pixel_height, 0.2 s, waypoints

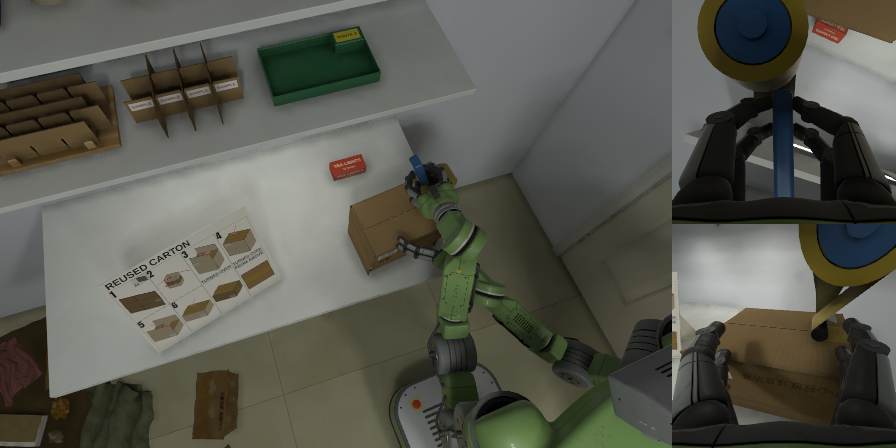R 253 1123 504, -62 10 78, 78 0 62, 126, tips 18 -74 146, 18 74 147, -18 72 147, -18 -76 146. L 226 941 564, -20 45 87, -87 33 -37, 15, tips 18 14 146, 18 -18 146, -18 -16 146, -18 15 146. Base. Camera 1335, 1 91 42, 100 -1 0

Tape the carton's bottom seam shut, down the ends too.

R419228203498501499500t500499500i500500500m500503498r500503501 L408181390501501496485t500476486i501537480m501533482r501465479 B500500500
